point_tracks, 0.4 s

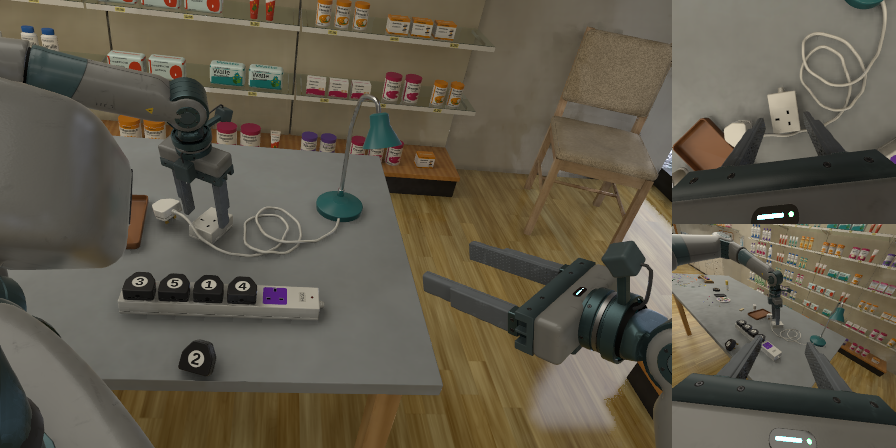R 149 54 648, -65 -24 72, 74 -38 55, 80. L -262 -21 1061, -5 69 72, 91 34 -26, 71. Camera 691, 13 -80 -59
0: (548.4, 300.1, 0.562)
1: (430.1, 284.7, 0.620)
2: (480.3, 250.0, 0.676)
10: (196.7, 167.3, 0.974)
11: (224.4, 220.3, 1.050)
12: (186.2, 205.3, 1.073)

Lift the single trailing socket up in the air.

0: (548.0, 300.4, 0.562)
1: (429.7, 284.9, 0.620)
2: (480.0, 250.2, 0.676)
10: (199.6, 180.5, 0.995)
11: (226.4, 231.6, 1.070)
12: (188.9, 216.7, 1.094)
